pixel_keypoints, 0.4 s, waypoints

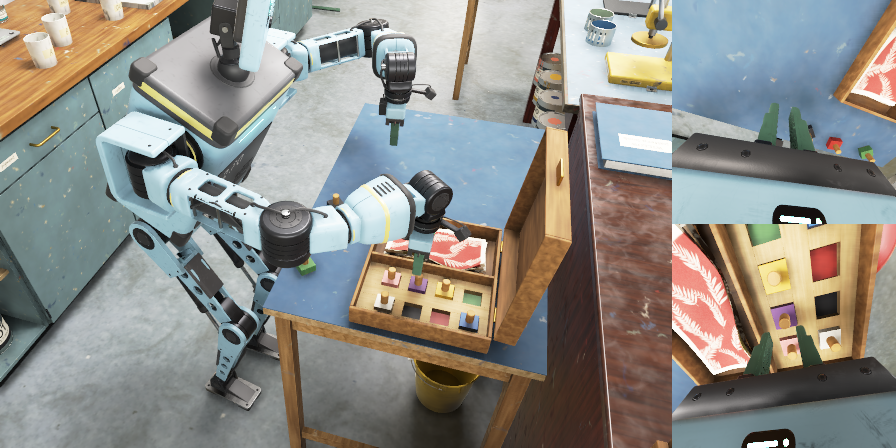R 190 90 1236, 0 74 67, -29 64 -71, 34. L 158 -233 1470, 0 74 67, -16 67 -73, 16. Base. Camera 996, 0 -74 -67

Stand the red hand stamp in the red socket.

R535450551534497548531519549 L560312500
